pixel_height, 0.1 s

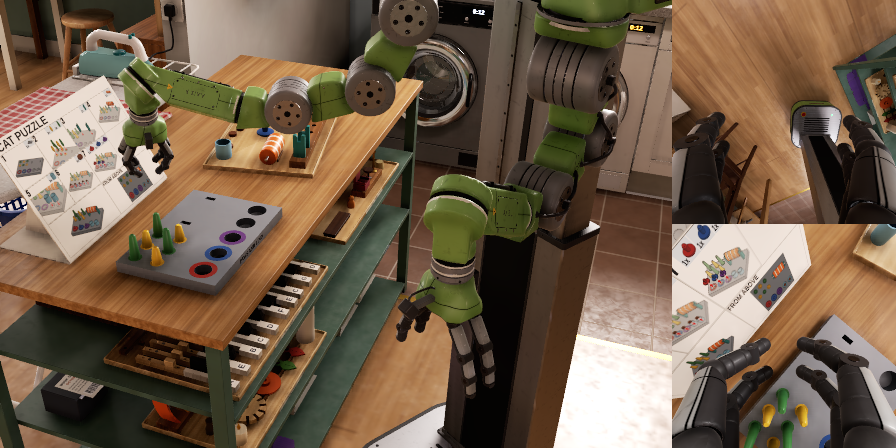R -425 860 1637, -13 94 32, 93 0 36, 28, tips 18 -22 147, 18 22 147, -18 22 147, -18 -22 147. L 163 790 908, 0 100 0, -59 0 81, 126, tips 18 74 147, 18 -74 147, -18 -74 147, -18 74 147. Base. Camera 1016, 0 53 85, 100 -1 0

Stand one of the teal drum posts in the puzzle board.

R155155157500519500501t500499500i500500500m500500500r500500500 L443355226 B500500500
